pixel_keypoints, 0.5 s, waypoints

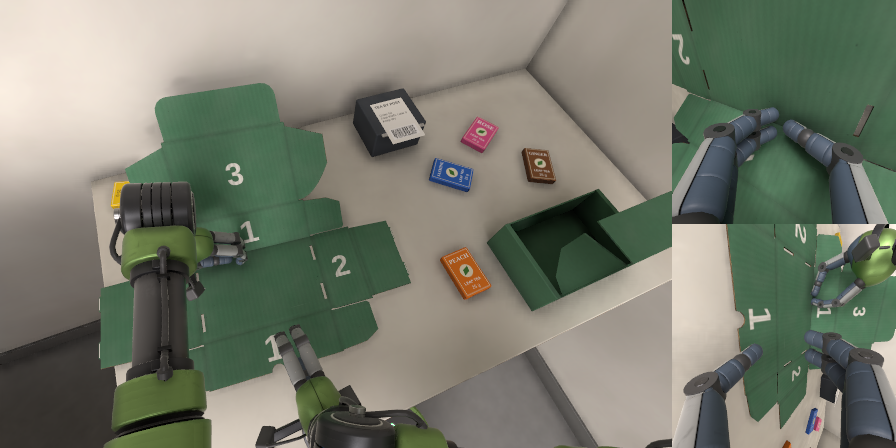R -63 193 542, -41 -37 83, -20 -85 -48, 46, tips 0 -33 146, 12 30 147, -12 30 147. L -193 60 655, 37 21 91, -89 38 27, 5, tips 0 8 141, 12 -14 146, -12 -15 147. Base. Camera 636, 6 -47 -88

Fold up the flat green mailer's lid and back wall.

R527703526500680552468580485t500459500i500543500m500543500 L355546428384561455416543443t500540507i500500500m500500500 B500500500
